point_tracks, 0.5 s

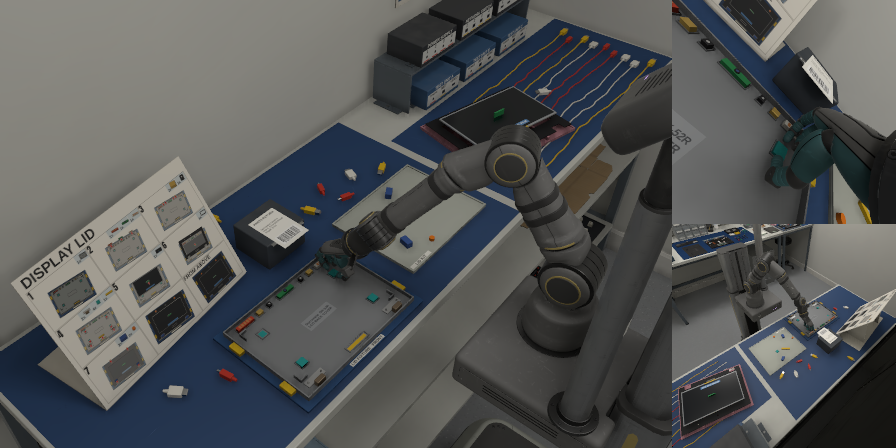R -6 109 1581, 0 73 68, -74 -46 49, 13, tips 14 21 91, 15 57 92, 6 36 59. Base. Camera 1169, 0 -73 -68
0: (332.1, 233.1, 1.499)
1: (337.8, 276.1, 1.573)
2: (326.9, 268.8, 1.589)
3: (0.014, 0.021, 0.091)
4: (0.015, 0.057, 0.092)
5: (0.006, 0.036, 0.059)
base: (0.000, 0.000, 0.000)

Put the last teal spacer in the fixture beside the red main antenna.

0: (333.3, 227.4, 1.492)
1: (339.1, 270.9, 1.566)
2: (328.0, 263.6, 1.582)
4: (0.015, 0.058, 0.092)
5: (0.006, 0.036, 0.061)
